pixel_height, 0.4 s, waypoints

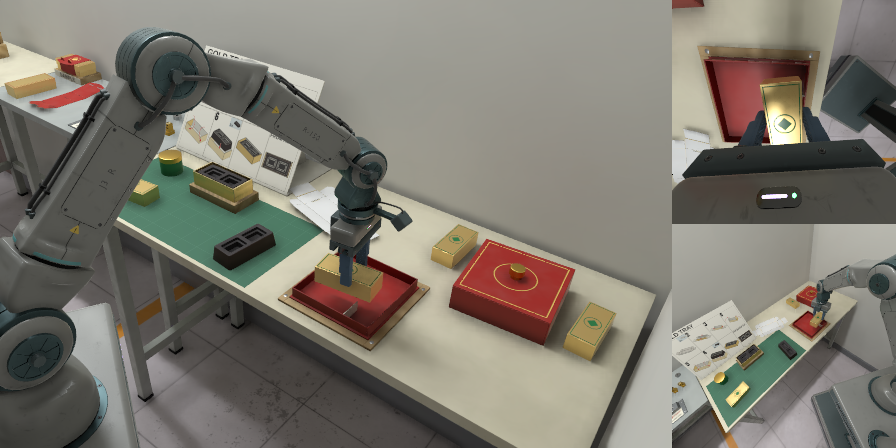R 56 672 844, 0 100 0, -49 0 -87, 51. Base. Camera 777, 2 56 83, 100 -3 0

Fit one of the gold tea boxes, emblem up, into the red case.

R329268098500514500496 B500500500
